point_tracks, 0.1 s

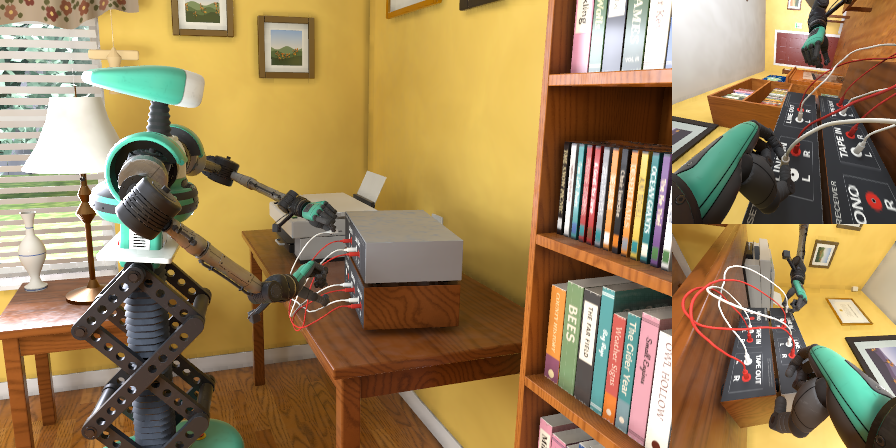R -17 172 1481, 83 37 41, -10 -63 77, 18, tips 17 24 106, 17 70 108, 7 43 74, -10 40 66, -21 39 59. L 2 26 1800, 80 59 -9, -9 27 96, 1, tips 17 -34 106, 19 -57 108, 7 -44 64, -10 -42 57, -21 -41 52. Base. Camera 1380, 0 -98 -22
0: (287.5, 274.6, 1.432)
1: (329.0, 295.9, 1.467)
2: (327.7, 285.1, 1.496)
3: (0.017, 0.024, 0.106)
4: (0.017, 0.070, 0.108)
5: (0.007, 0.043, 0.074)
6: (-0.010, 0.040, 0.066)
7: (-0.021, 0.039, 0.059)
10: (304.8, 208.4, 1.810)
11: (335.4, 232.1, 1.810)
12: (336.0, 230.4, 1.789)
13: (0.017, -0.034, 0.106)
14: (0.019, -0.057, 0.108)
15: (0.007, -0.044, 0.064)
16: (-0.010, -0.042, 0.057)
17: (-0.021, -0.041, 0.052)
base: (0.000, 0.000, 0.000)

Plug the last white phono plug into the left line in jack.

0: (287.5, 274.6, 1.432)
1: (329.0, 295.8, 1.467)
2: (327.7, 285.1, 1.496)
4: (0.016, 0.070, 0.108)
10: (308.0, 210.2, 1.812)
11: (338.0, 234.6, 1.809)
12: (338.5, 233.0, 1.789)
13: (0.018, -0.037, 0.105)
14: (0.019, -0.053, 0.106)
16: (-0.011, -0.043, 0.056)
